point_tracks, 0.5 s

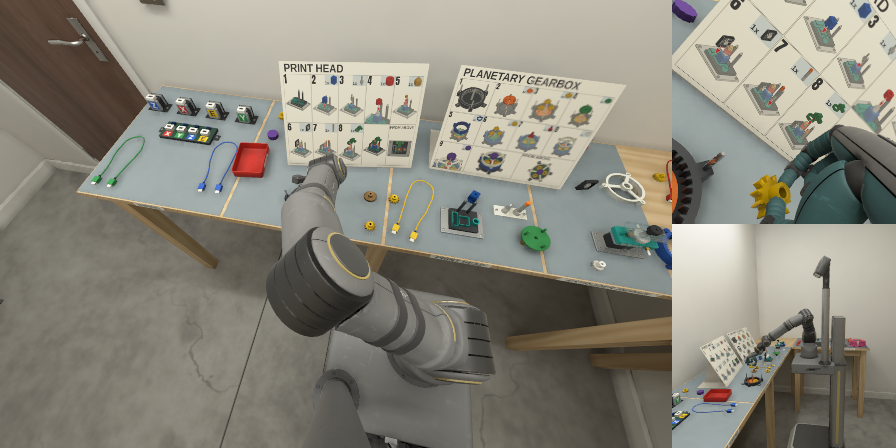R -3 -124 743, 2 42 91, 24 -88 41, 4, tips 15 26 90, 15 49 91, 6 37 53. Base. Camera 686, 0 -46 -89
0: (332.8, 152.7, 0.635)
1: (332.9, 183.9, 0.738)
2: (334.9, 177.2, 0.748)
3: (0.015, 0.026, 0.090)
4: (0.015, 0.049, 0.091)
5: (0.006, 0.037, 0.053)
base: (0.000, 0.000, 0.000)

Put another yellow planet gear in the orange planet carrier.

0: (310.9, 167.4, 0.647)
1: (314.2, 195.7, 0.751)
2: (315.5, 190.0, 0.759)
3: (0.016, 0.033, 0.087)
4: (0.016, 0.043, 0.089)
5: (0.006, 0.038, 0.053)
